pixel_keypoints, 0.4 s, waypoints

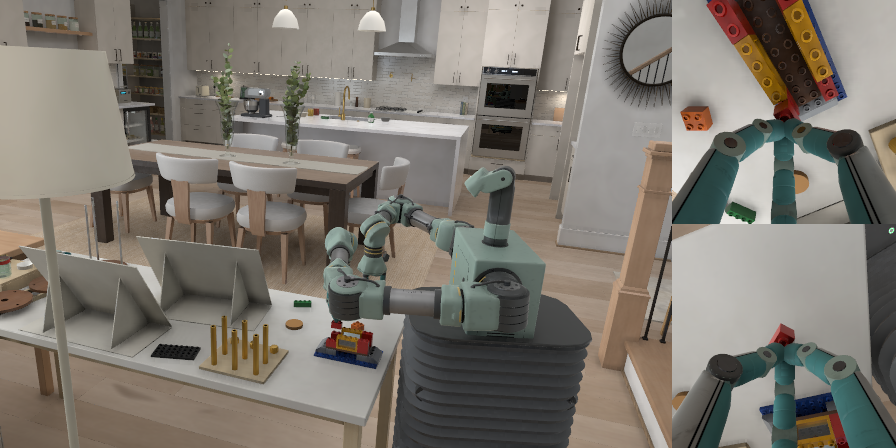R 114 243 1727, -5 95 29, 43 29 -86, 0, tips 0 -7 147, 6 4 147, -6 4 147. L 5 281 1572, -4 96 29, -29 27 -92, 0, tips 0 8 147, 5 -3 147, -6 -4 147. Base. Camera 833, 5 -95 -29

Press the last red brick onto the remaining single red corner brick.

Rt500510495i488492492m512492492 L502589503500646500503640505t500489494i487509491m514508492 B500500500
